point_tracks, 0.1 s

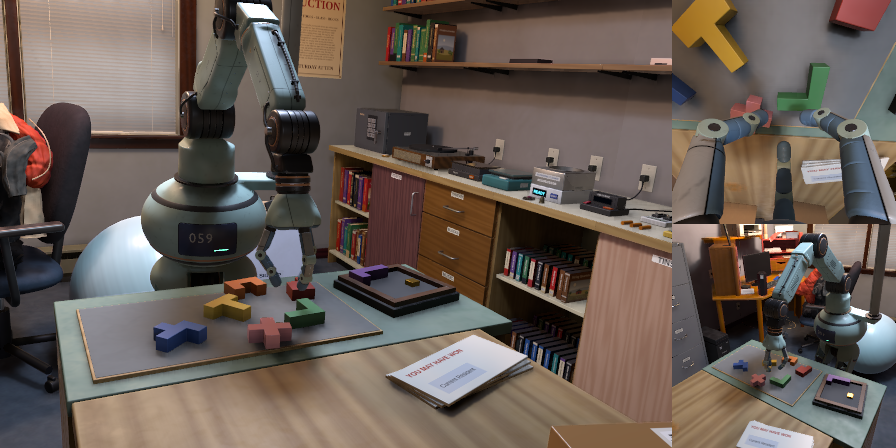R -73 95 1015, 0 99 12, 100 0 3, 42, tips 0 -29 147, 25 14 147, -25 14 147. Base. Camera 438, 6 -97 -24
0: (292.3, 208.6, 1.000)
1: (275.0, 277.7, 1.014)
2: (310.6, 277.5, 1.016)
3: (0.000, -0.029, 0.147)
4: (0.025, 0.014, 0.147)
5: (-0.025, 0.014, 0.147)
base: (0.000, 0.000, 0.000)

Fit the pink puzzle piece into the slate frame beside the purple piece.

0: (278.8, 218.1, 0.950)
1: (258.1, 287.7, 0.975)
2: (295.2, 289.3, 0.976)
4: (0.025, 0.014, 0.146)
